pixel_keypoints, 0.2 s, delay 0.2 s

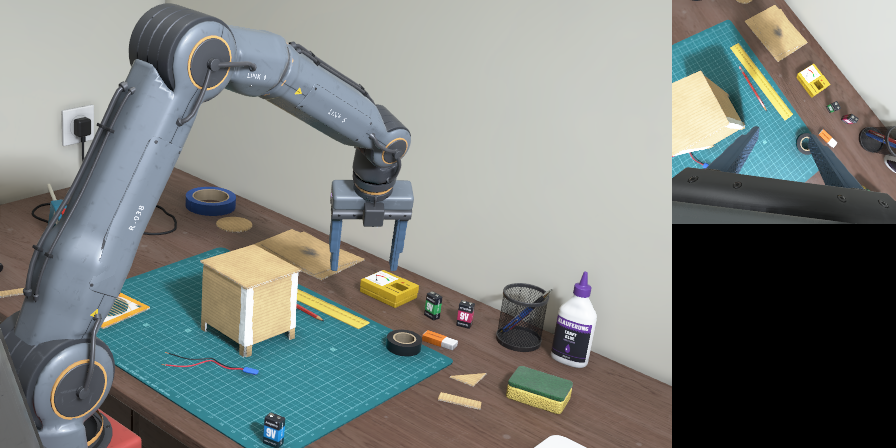R 48 64 1840, -7 73 68, 100 1 10, 90. Camera 937, 8 -92 -39

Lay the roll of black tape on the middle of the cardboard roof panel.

R563531509532595518594608503
